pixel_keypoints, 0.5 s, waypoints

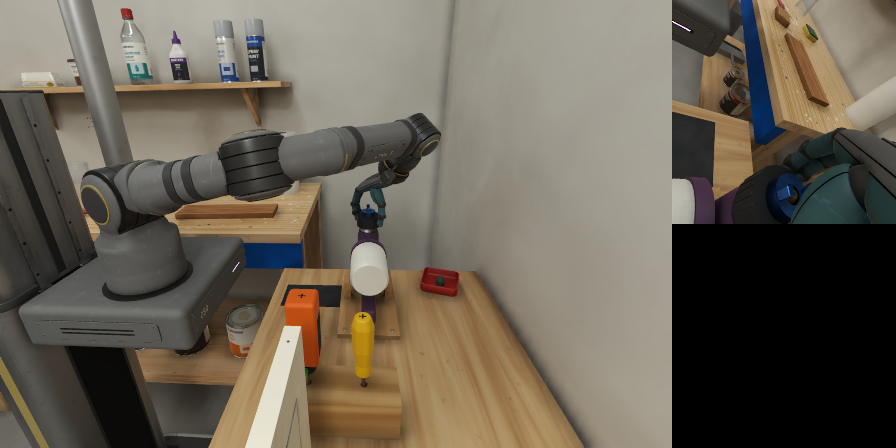R 74 -13 744, 3 92 38, -70 -26 67, 49, tips 12 8 104, 18 69 105, 3 70 105. Base. Camera 486, -2 -92 -38

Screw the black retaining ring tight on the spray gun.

R532412500535496501528485498t505544485i499470493m500485497 B500500500
